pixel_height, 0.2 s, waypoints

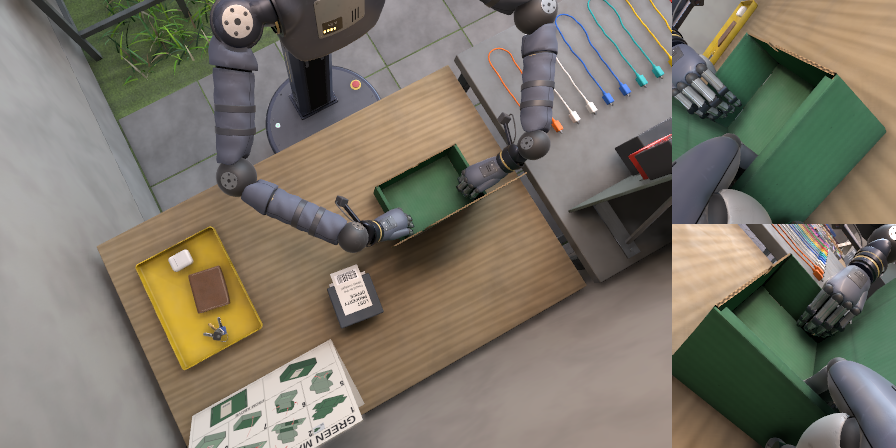R 158 1147 174, 20 98 -5, 85 -15 50, 6, tips 15 39 123, 21 60 125, 4 60 124, -13 60 122, -28 61 110. L 372 1155 294, 0 99 -15, 95 5 32, 9, tips 16 -33 125, 20 -57 125, 4 -55 123, -12 -53 121, -27 -54 109. Base. Camera 1174, 0 99 15, 100 0 0

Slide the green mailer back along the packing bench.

R393224029500500500503t500499499i500503500m500503500r500504500l500501500 L467183023500500500509t500505499i500494500m500493501r500492500l500493500 B500500500
